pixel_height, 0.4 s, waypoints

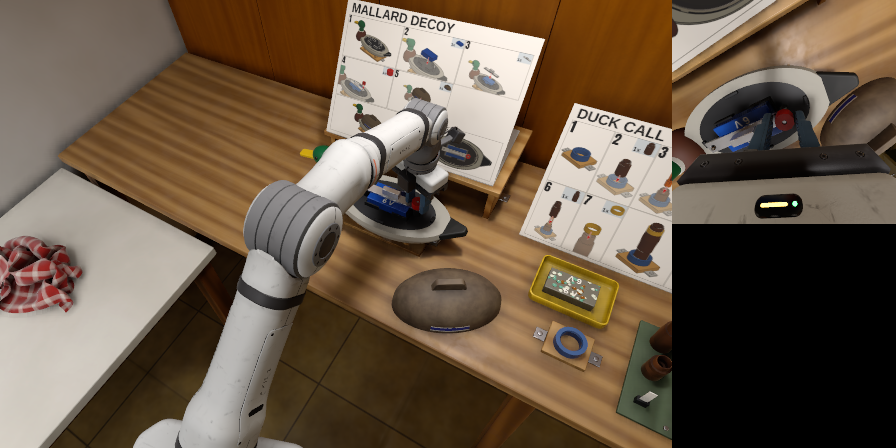R 103 783 627, 0 100 0, 61 0 -79, 32. Base. Camera 900, -7 80 59, 100 9 0

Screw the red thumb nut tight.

R416201117500499500481 B500500500
